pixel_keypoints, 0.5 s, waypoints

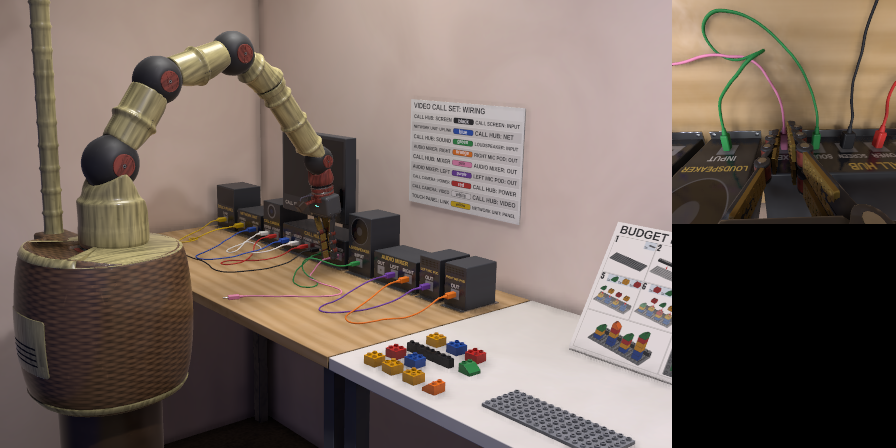R -15 82 2417, 12 94 32, -63 -17 76, 11. Base. Camera 1451, 0 -98 -21

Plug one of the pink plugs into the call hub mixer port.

R489483500499543498490538502 B500500500
